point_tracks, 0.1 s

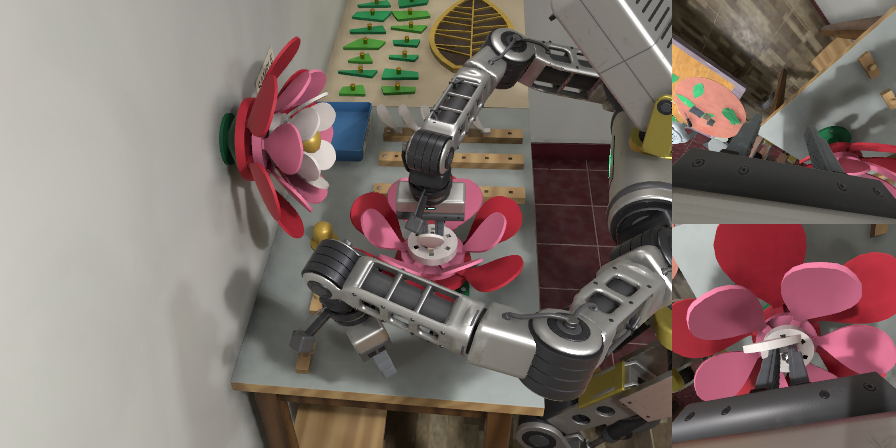R 167 24 1267, 12 64 76, -98 -3 18, 12. L 61 187 1064, 32 62 71, -36 -62 70, 60. Base. Camera 1086, -10 -72 -69
0: (429.6, 190.4, 1.175)
1: (440.1, 236.8, 1.264)
2: (421.4, 236.1, 1.270)
10: (351.9, 306.0, 0.979)
11: (366.0, 330.6, 1.093)
12: (387.9, 370.9, 1.036)
base: (0.000, 0.000, 0.000)

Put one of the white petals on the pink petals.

0: (429.5, 192.2, 1.180)
1: (439.1, 238.4, 1.268)
2: (422.1, 237.8, 1.273)
